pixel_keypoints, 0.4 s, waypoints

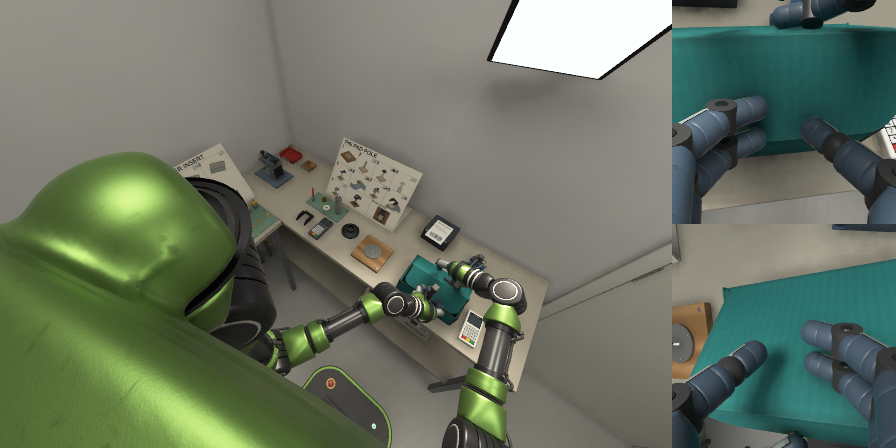R 376 167 825, -1 15 99, 72 68 -10, 22, tips 0 -20 145, 12 19 147, -12 20 147. L 323 246 804, 59 -1 81, 64 61 -46, 22, tips 0 20 145, 12 -19 147, -12 -19 147. Base. Camera 928, 0 -61 -79

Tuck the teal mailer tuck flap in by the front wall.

R625574501601563501613579500t500500500i500501500m500502500 L581625540599616529587599534t500500500i500500500m500499500 B500500500
